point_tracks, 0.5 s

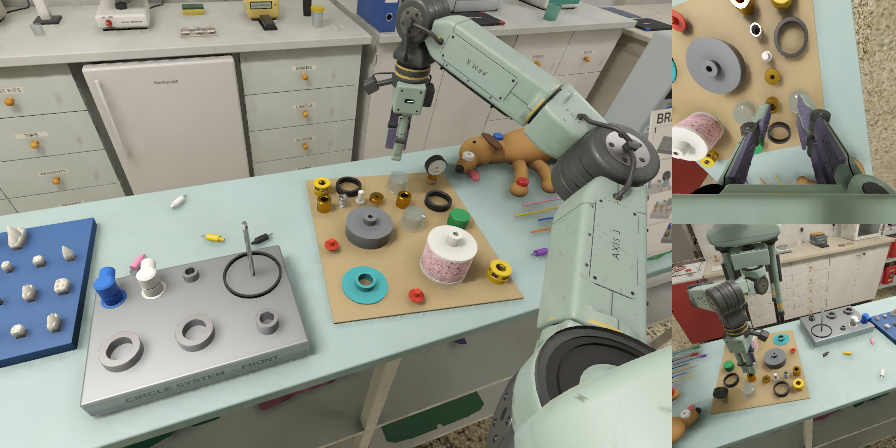R 129 -165 781, -6 72 69, 7 -68 72, 34. Base. Camera 558, 5 -72 -69
0: (406.9, 90.7, 0.699)
1: (396.4, 152.4, 0.762)
2: (395.3, 138.9, 0.801)
base: (0.000, 0.000, 0.000)

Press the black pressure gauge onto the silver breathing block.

0: (450.7, 89.7, 0.756)
1: (440.9, 147.2, 0.821)
2: (431.9, 134.6, 0.858)
